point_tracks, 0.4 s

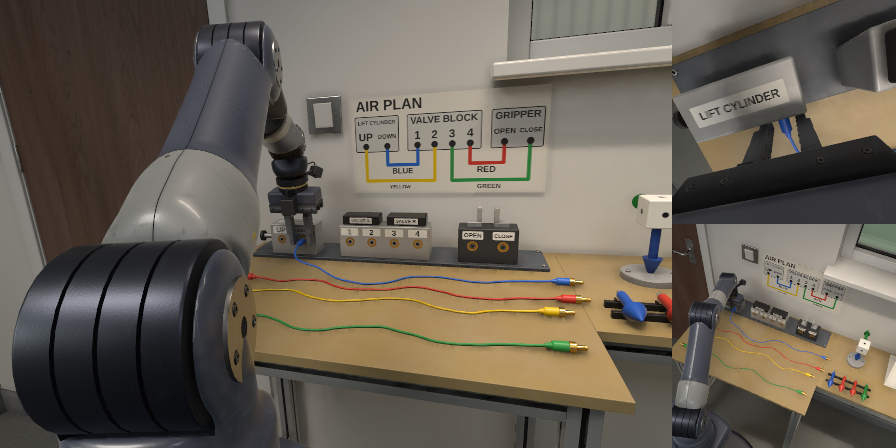R -79 35 933, 11 91 40, 94 3 -33, 30. Camera 318, -6 -97 -25
0: (292.8, 188.7, 0.885)
1: (290.8, 237.6, 0.941)
2: (310.8, 238.5, 0.924)

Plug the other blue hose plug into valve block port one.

0: (291.8, 182.0, 0.874)
1: (289.9, 231.9, 0.929)
2: (310.0, 232.8, 0.912)
